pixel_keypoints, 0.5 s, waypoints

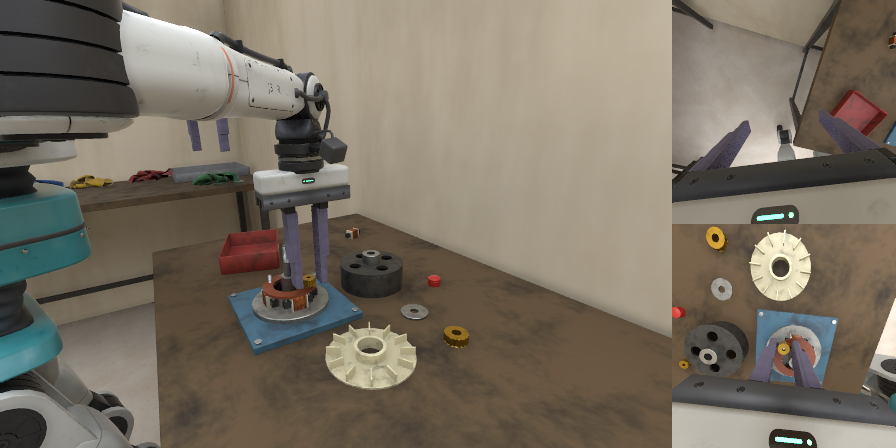R -41 81 528, 5 96 29, -90 17 -41, 28. L -348 -214 947, 5 96 29, 78 14 -61, 128. Base. Camera 292, -5 -96 -29

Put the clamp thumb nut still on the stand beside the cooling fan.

R468462505476571504471580506 L367315500 B500500500
